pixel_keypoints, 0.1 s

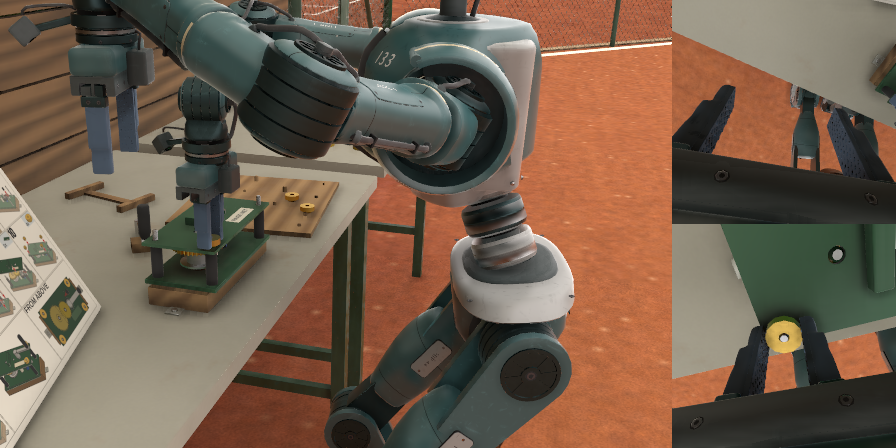R -189 18 1196, -2 93 36, 31 -34 89, 28. L -245 -81 888, -2 94 35, 6 -35 93, 80. Base. Camera 559, 2 -94 -35

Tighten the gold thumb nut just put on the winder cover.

R372402500364520508386512492 L272228500 B500500500
